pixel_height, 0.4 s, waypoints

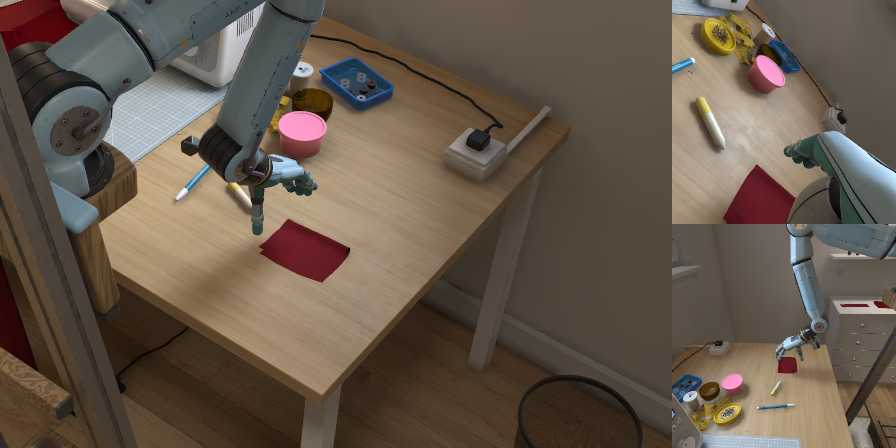R 2 1291 1444, 17 99 -2, 49 -7 87, 96, tips 15 -12 123, 21 105 124, 4 106 125, -13 107 122, -29 104 102. Camera 1378, 6 67 74, 100 -8 0

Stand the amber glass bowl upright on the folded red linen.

R292140112503519508500t500500500i500500500m500500500r500500500l500500500
